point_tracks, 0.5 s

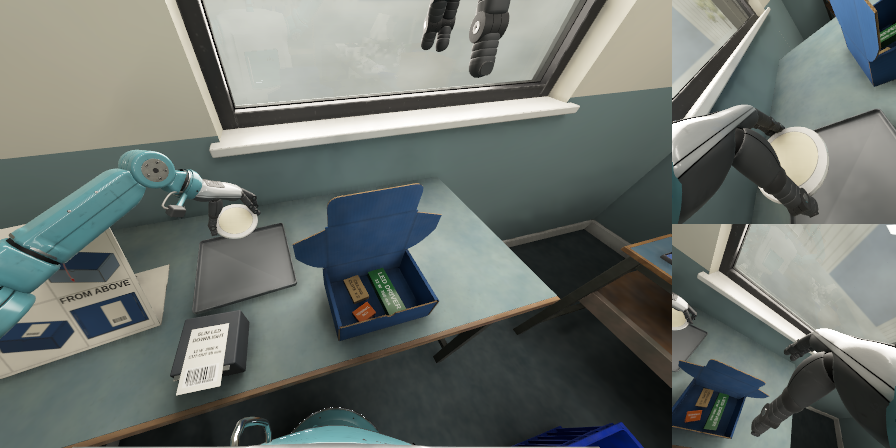R 108 -164 205, 0 69 72, 0 -72 69, 96, tips 15 -12 123, 21 106 124, 4 106 125. L -262 -11 597, 1 69 72, -73 50 -47, 96, tips 15 16 121, 21 -102 125, 4 -97 125. Base. Head 0 46. Camera 577, 0 -69 -72
0: (538.9, -244.3, 0.119)
1: (481.8, 56.7, 0.165)
2: (433.5, 35.1, 0.245)
3: (0.015, -0.012, 0.123)
4: (0.021, 0.106, 0.124)
5: (0.004, 0.106, 0.125)
10: (219.8, 181.7, 0.511)
11: (215.4, 230.0, 0.570)
12: (256.1, 208.7, 0.625)
13: (0.015, 0.016, 0.121)
14: (0.021, -0.102, 0.125)
15: (0.004, -0.097, 0.125)
base: (0.000, 0.000, 0.000)
head: (0.000, 0.804)

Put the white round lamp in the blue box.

0: (539.4, -244.7, 0.118)
1: (482.0, 56.8, 0.164)
2: (433.7, 35.1, 0.245)
10: (210.2, 165.2, 0.393)
11: (207.1, 226.7, 0.454)
12: (255.6, 204.7, 0.502)
13: (0.014, 0.010, 0.122)
14: (0.021, -0.098, 0.126)
15: (0.004, -0.092, 0.125)
